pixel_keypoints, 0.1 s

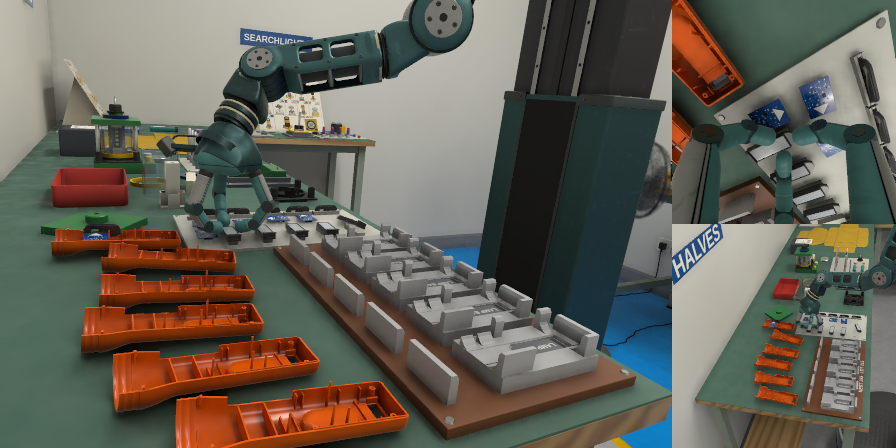R -164 11 718, -7 96 27, 57 -18 80, 23, tips 0 -19 136, 17 10 136, -18 10 136. Base. Camera 225, 8 -96 -27

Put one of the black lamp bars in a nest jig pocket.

R392389499385509510396505489t500507496i491495494m509495494
